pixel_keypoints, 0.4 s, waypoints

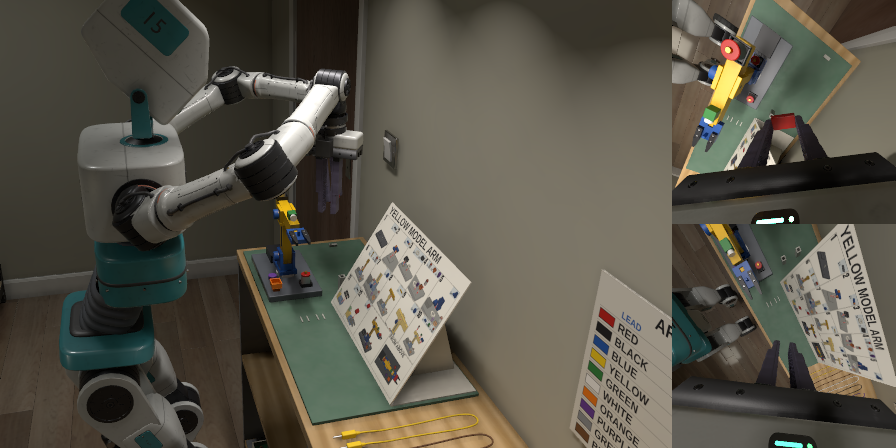R -16 -37 1477, -3 92 40, 95 15 -28, 17. L -11 -78 1800, 9 93 35, 54 -34 77, 42. Base. Camera 1706, 3 -91 -40

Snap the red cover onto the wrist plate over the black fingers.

R493392500 L471393439482463428465467440 B500500500
